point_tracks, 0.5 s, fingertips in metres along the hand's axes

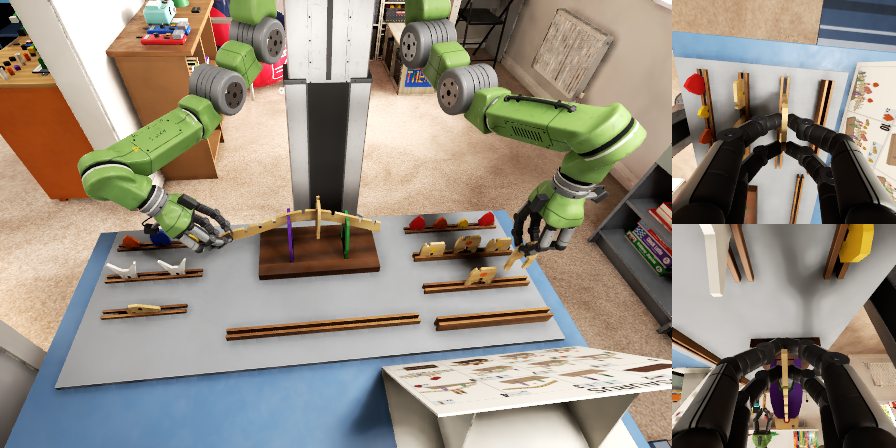R -256 34 788, 61 48 63, -11 -73 67, 0, tips 18 -5 145, 18 4 145, -18 9 146, -18 -7 146. L 392 39 707, -3 68 74, 17 73 -66, 0, tips 18 8 146, 18 -7 146, -18 -8 146, -18 7 146. Base. Camera 698, 4 -68 -74
0: (172.8, 211.3, 0.712)
1: (220.5, 241.6, 0.781)
2: (221.4, 234.8, 0.795)
3 thumb: (0.018, -0.005, 0.145)
4 index: (0.018, 0.004, 0.145)
5 middle: (-0.018, 0.009, 0.146)
6 ring: (-0.018, -0.007, 0.146)
10: (558.9, 199.3, 0.619)
11: (531.8, 246.4, 0.701)
12: (526.5, 238.8, 0.714)
13 thumb: (0.018, 0.008, 0.146)
14 index: (0.018, -0.007, 0.146)
15 middle: (-0.018, -0.008, 0.146)
16 ring: (-0.018, 0.007, 0.146)
base: (0.000, 0.000, 0.000)

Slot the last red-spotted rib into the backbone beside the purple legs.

0: (172.8, 211.3, 0.713)
1: (220.5, 241.6, 0.781)
2: (221.5, 234.8, 0.795)
3 thumb: (0.018, 0.018, 0.130)
4 index: (0.018, -0.028, 0.121)
5 middle: (-0.018, -0.029, 0.121)
6 ring: (-0.018, 0.031, 0.120)
10: (514.0, 168.3, 0.558)
11: (491.3, 223.3, 0.640)
12: (483.0, 216.4, 0.652)
13 thumb: (0.018, -0.018, 0.130)
14 index: (0.018, 0.029, 0.120)
15 middle: (-0.018, 0.027, 0.122)
16 ring: (-0.018, -0.029, 0.120)
